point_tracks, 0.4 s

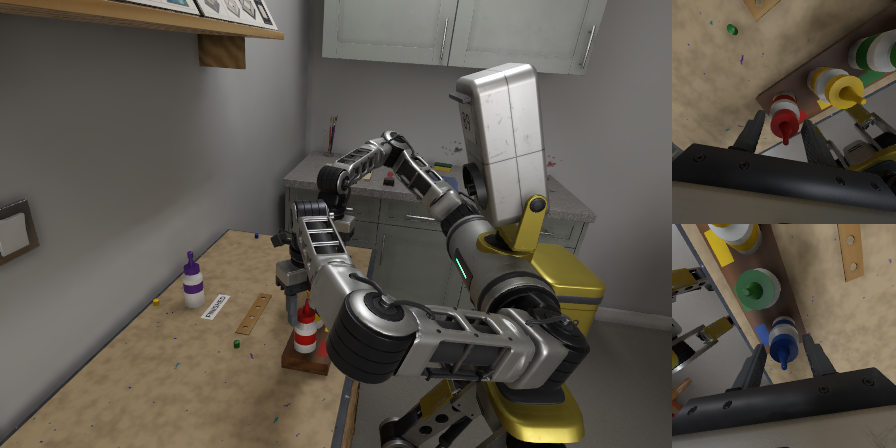R -20 90 979, -6 91 40, -95 -18 26, 51. L -59 178 773, -6 91 41, 83 -18 52, 51. Base. Camera 1481, 6 -91 -40
0: (329.9, 214.8, 0.931)
1: (340.7, 261.8, 0.970)
2: (313.9, 256.0, 0.988)
10: (307.0, 260.2, 0.724)
11: (320.5, 307.8, 0.792)
12: (289.2, 318.5, 0.755)
base: (0.000, 0.000, 0.000)

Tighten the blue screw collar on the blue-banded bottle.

0: (329.9, 212.9, 0.929)
1: (340.8, 260.1, 0.968)
2: (313.9, 254.3, 0.987)
10: (307.4, 252.2, 0.718)
11: (320.9, 300.9, 0.786)
12: (289.3, 311.3, 0.749)
